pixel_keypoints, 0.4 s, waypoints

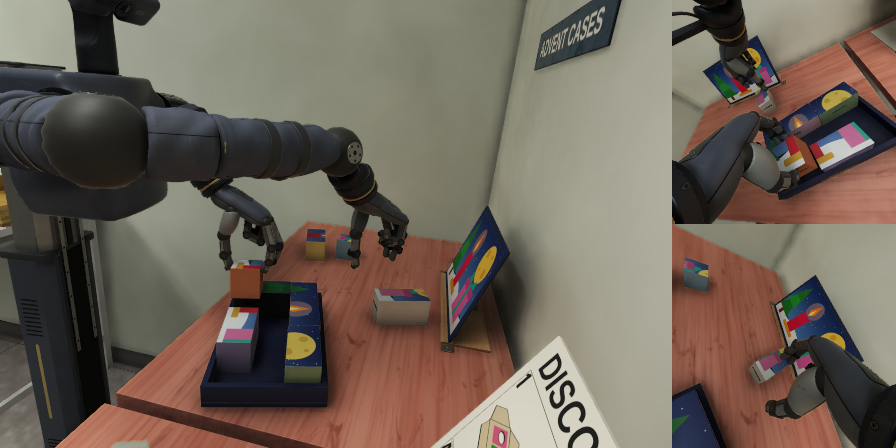R 68 59 727, -6 95 31, 81 -14 57, 67, tips 15 6 125, 23 88 125, 6 88 125, -10 40 66, -21 39 59. L -153 69 696, -6 98 19, -100 -5 -9, 46, tips 15 -15 125, 24 -76 125, 6 -76 125, -10 -43 56, -22 -42 51. Base. Camera 418, 7 -95 -31

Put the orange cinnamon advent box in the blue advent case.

R542451500517554498554539502t500500500i500500500m500500500r500500500l500500500 L414465507397565508427567506t501489499i499505499m500506498r500500500l501501501 B500500500
